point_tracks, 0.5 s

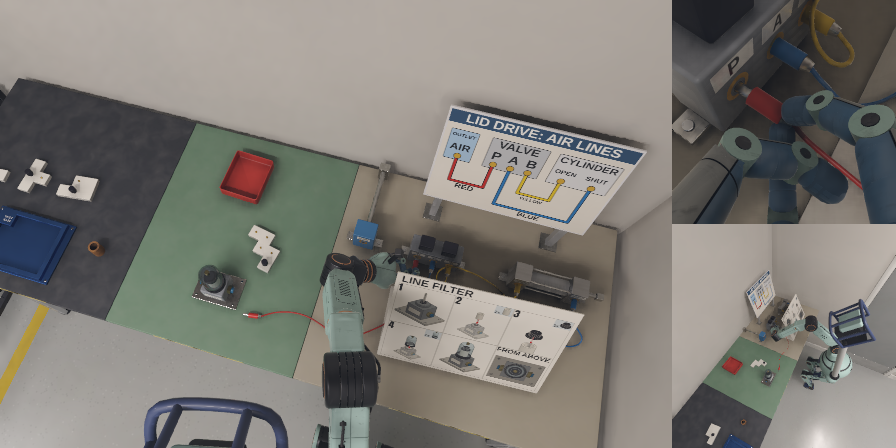R 210 125 1419, 82 3 57, 1 100 -7, 16, tips 0 28 103, 8 2 142, -10 4 143. Base. Camera 1408, 0 -38 -92
0: (377.5, 269.7, 1.351)
1: (411.5, 262.0, 1.420)
2: (411.8, 275.2, 1.418)
3: (0.000, 0.028, 0.103)
4: (0.008, 0.002, 0.142)
5: (-0.010, 0.004, 0.143)
base: (0.000, 0.000, 0.000)

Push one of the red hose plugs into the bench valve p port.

0: (377.9, 265.8, 1.354)
1: (411.8, 258.4, 1.423)
2: (412.1, 271.1, 1.421)
3: (0.000, 0.029, 0.102)
4: (-0.009, 0.000, 0.132)
5: (0.007, 0.001, 0.134)
